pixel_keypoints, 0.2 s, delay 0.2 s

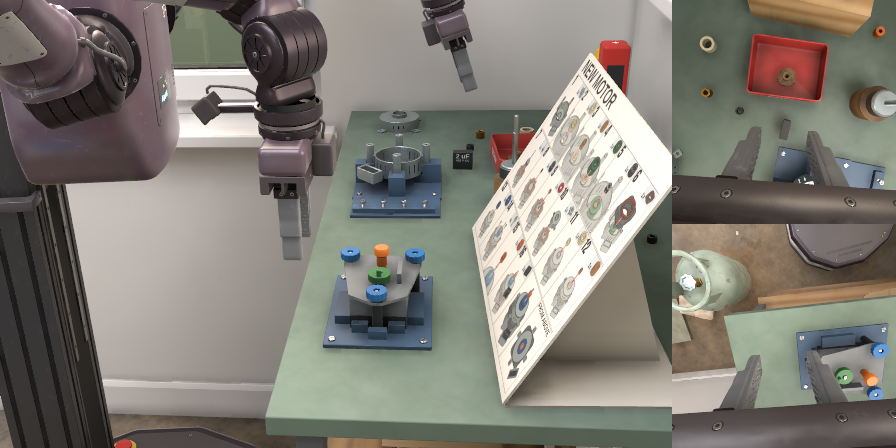R -42 14 938, 4 90 43, 13 -43 89, 45. L 219 -243 1447, 34 85 41, 0 43 -90, 45. Base. Camera 571, -4 -90 -43

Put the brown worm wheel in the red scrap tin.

done
